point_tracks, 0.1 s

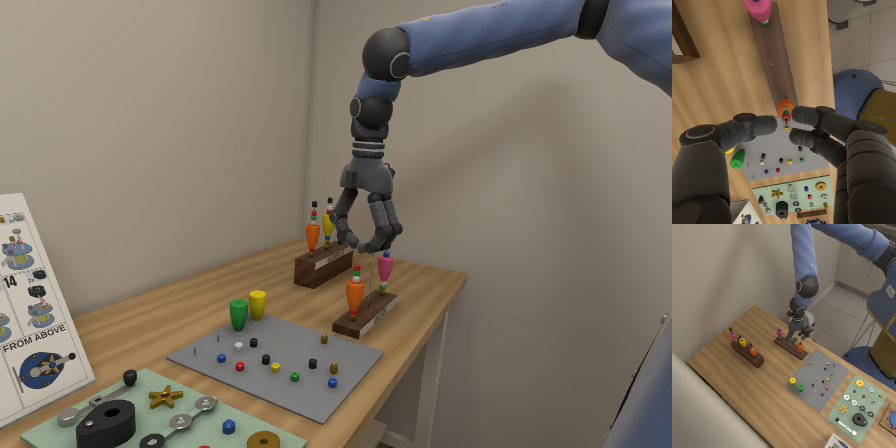R 48 48 843, -6 97 22, 71 20 -68, 15, tips 0 -20 159, 15 18 160, -15 18 160. Base. Camera 393, 7 -97 -22
0: (364.3, 186.4, 0.816)
1: (352.9, 245.4, 0.854)
2: (366.2, 249.7, 0.831)
3: (0.000, -0.020, 0.159)
4: (0.015, 0.018, 0.160)
5: (-0.015, 0.018, 0.160)
base: (0.000, 0.000, 0.000)

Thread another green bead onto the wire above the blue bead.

0: (351.8, 196.6, 0.774)
1: (341.0, 258.0, 0.813)
2: (353.0, 263.3, 0.787)
3: (0.000, -0.019, 0.159)
4: (0.015, 0.017, 0.160)
5: (-0.015, 0.017, 0.160)
